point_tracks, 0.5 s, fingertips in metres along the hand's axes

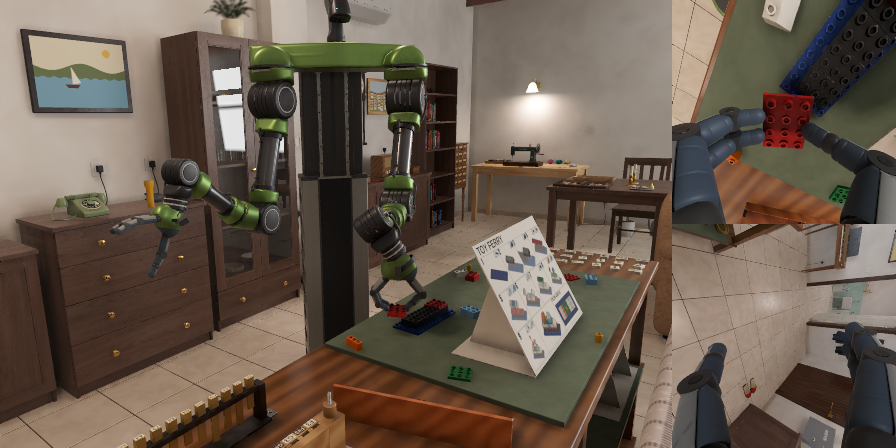R -489 66 1189, -46 67 -58, -33 -74 -59, 126, tips 0 -75 146, 12 74 147, -12 74 147. L 156 222 1252, -2 97 24, 98 6 -18, 35, tips 0 26 129, 12 -26 131, -12 -26 131. Base. Camera 1350, -3 -98 -20
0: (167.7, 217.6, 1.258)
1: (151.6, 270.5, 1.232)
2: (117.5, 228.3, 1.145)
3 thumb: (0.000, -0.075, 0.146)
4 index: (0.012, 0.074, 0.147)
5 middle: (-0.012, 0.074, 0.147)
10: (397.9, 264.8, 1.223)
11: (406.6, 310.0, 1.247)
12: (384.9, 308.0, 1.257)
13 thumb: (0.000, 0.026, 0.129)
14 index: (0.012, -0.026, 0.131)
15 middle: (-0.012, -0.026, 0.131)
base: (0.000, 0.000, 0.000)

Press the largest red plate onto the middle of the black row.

0: (167.7, 217.6, 1.258)
1: (151.6, 270.5, 1.232)
2: (117.5, 228.2, 1.146)
10: (423.6, 258.2, 1.298)
11: (429.4, 302.4, 1.309)
12: (416.5, 299.0, 1.336)
13 thumb: (0.000, 0.023, 0.128)
14 index: (0.012, -0.022, 0.130)
15 middle: (-0.012, -0.023, 0.130)
